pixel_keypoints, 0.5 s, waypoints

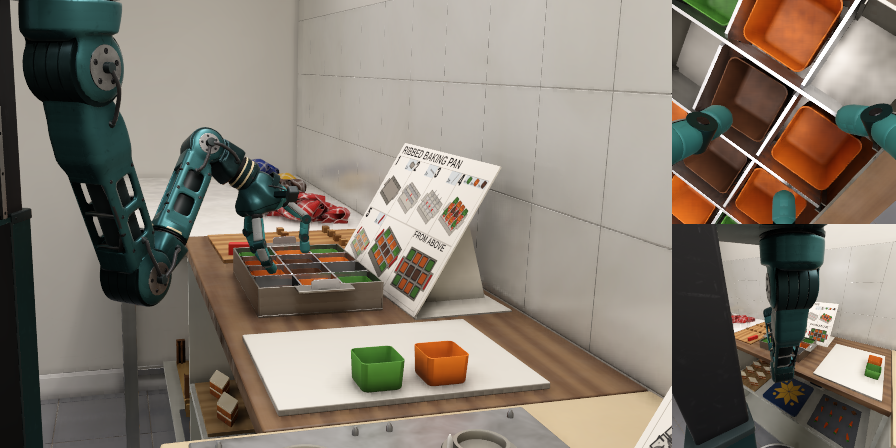R -106 58 1433, 27 92 27, -92 33 -20, 82, tips 0 -49 152, 43 25 152, -43 25 153. Base. Camera 424, 2 -98 -20

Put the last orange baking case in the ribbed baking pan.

R434441473483521465426548474t500500500i500500500m500500500
